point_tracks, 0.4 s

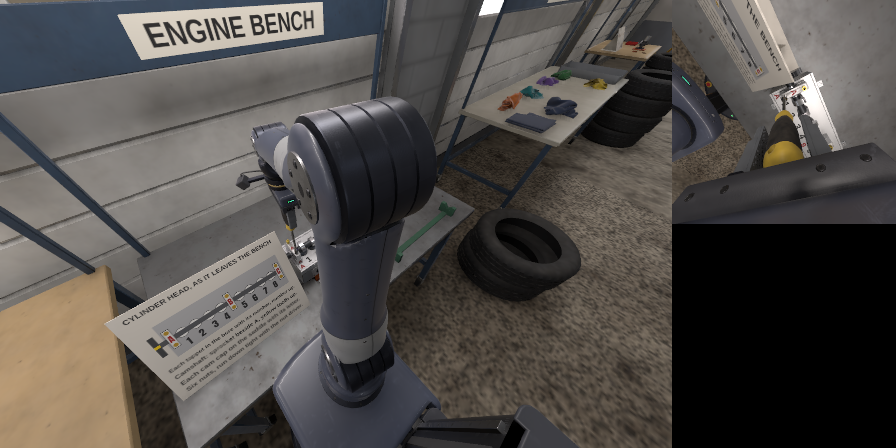R -131 -17 624, 0 67 74, -49 -65 59, 45. Base. Head -40 48. Camera 778, 0 -67 -74
0: (280.4, 182.1, 0.535)
1: (292.5, 224.5, 0.605)
2: (283.9, 209.8, 0.643)
base: (0.000, 0.000, 0.000)
head: (-0.704, 0.837)

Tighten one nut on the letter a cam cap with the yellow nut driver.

0: (280.2, 182.3, 0.535)
1: (299.5, 217.7, 0.623)
2: (276.5, 216.1, 0.627)
head: (-0.701, 0.837)
